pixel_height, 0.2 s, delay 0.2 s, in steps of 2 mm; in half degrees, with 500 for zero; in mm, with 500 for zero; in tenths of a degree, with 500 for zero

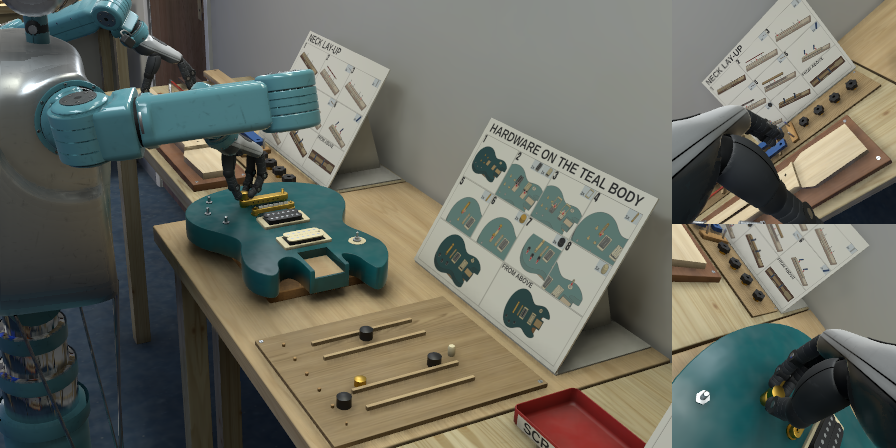R -171 667 1616, -1 100 0, 71 1 70, 8, tips 15 34 124, 24 58 125, 6 58 124. L -365 564 1927, 0 100 0, -85 0 -53, 96, tips 15 12 123, 21 -106 124, 4 -106 125. Base. Camera 1612, 1 41 91, 100 -1 0

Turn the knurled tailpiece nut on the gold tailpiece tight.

R243190473500557499492t502511496i498493498m500496498 L167093524500500500500 B500500500
